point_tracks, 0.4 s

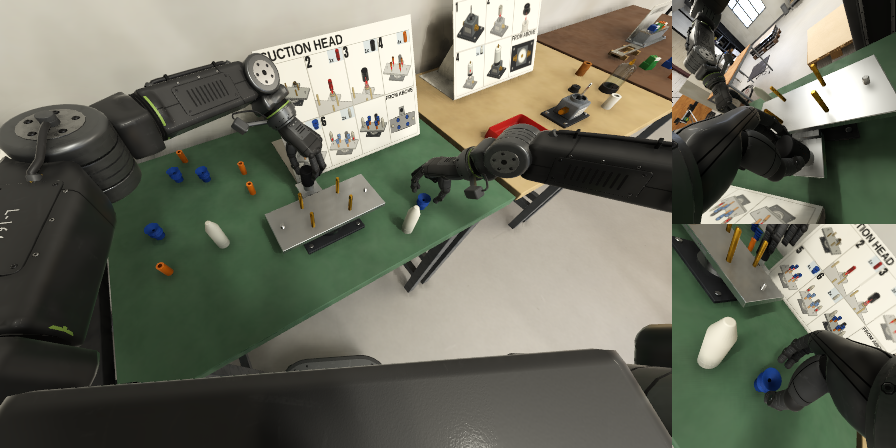R 215 -74 594, 0 54 84, -72 -58 37, 41, tips 13 12 104, 20 66 106, 5 67 105, -8 34 55, -18 33 50. L -68 -121 577, 1 55 84, -88 -39 26, 24, tips 20 -22 104, 20 -61 105, 4 -56 105, -8 -35 48, -19 -34 43. Base. Camera 509, 0 -54 -84
0: (443.9, 152.7, 0.493)
1: (436.7, 199.0, 0.583)
2: (414.5, 185.3, 0.606)
3: (0.013, 0.012, 0.104)
4: (0.020, 0.066, 0.106)
5: (0.005, 0.067, 0.105)
6: (-0.008, 0.034, 0.055)
7: (-0.018, 0.033, 0.050)
10: (299.1, 124.9, 0.476)
11: (297.6, 167.3, 0.582)
12: (313.8, 173.7, 0.571)
13: (0.020, -0.022, 0.104)
14: (0.020, -0.061, 0.105)
15: (0.004, -0.056, 0.105)
16: (-0.008, -0.035, 0.048)
17: (-0.019, -0.034, 0.043)
base: (0.000, 0.000, 0.000)

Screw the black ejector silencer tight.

0: (443.8, 152.8, 0.493)
1: (436.7, 199.1, 0.582)
2: (414.4, 185.3, 0.605)
6: (-0.009, 0.033, 0.056)
7: (-0.018, 0.033, 0.049)
10: (297.9, 118.1, 0.463)
11: (293.8, 161.8, 0.571)
12: (315.7, 170.5, 0.556)
13: (0.016, -0.014, 0.104)
14: (0.020, -0.067, 0.105)
15: (0.005, -0.065, 0.104)
16: (-0.008, -0.035, 0.051)
17: (-0.018, -0.033, 0.045)
